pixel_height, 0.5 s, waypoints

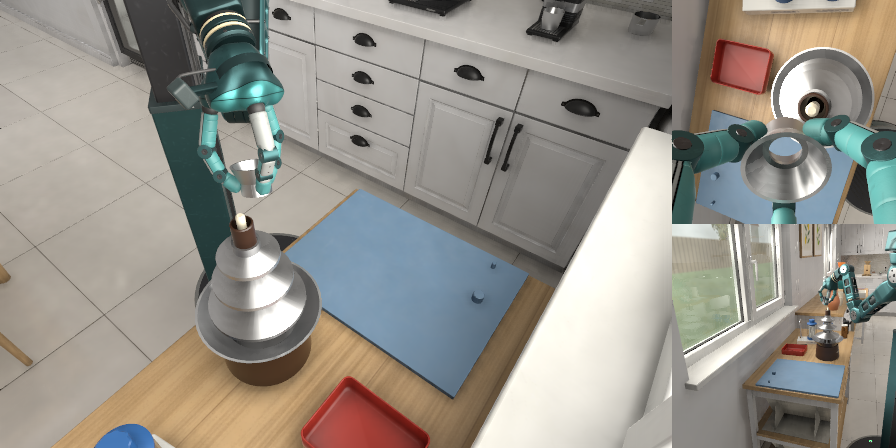R -105 350 432, 7 93 -36, -54 34 77, 33, tips 0 -23 152, 22 12 152, -23 13 152. Base. Camera 750, 0 71 71, 100 0 0

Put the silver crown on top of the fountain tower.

R233187396523500507486t500520490i471485483m528485483 B500500500
